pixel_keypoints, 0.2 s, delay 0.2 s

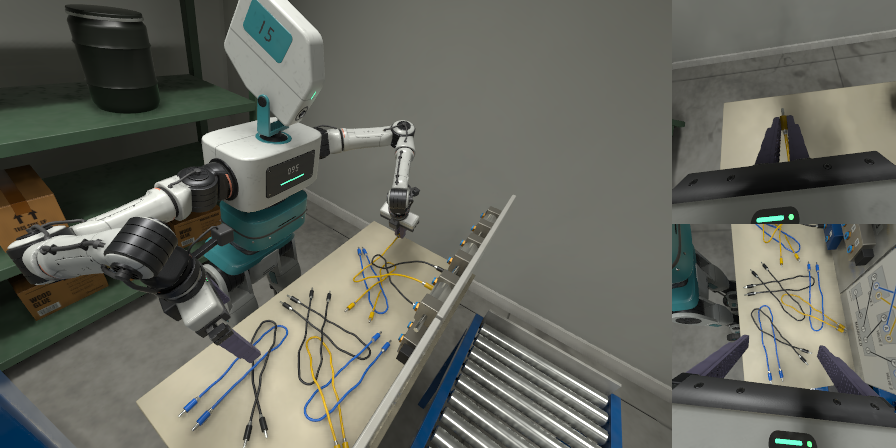R -187 189 574, 19 62 76, 60 54 -59, 128. L 248 36 1185, 20 45 87, 80 44 -41, 13. Base. Camera 764, 14 -80 -59

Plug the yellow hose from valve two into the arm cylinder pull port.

R366607500 L566475463572505457569502457
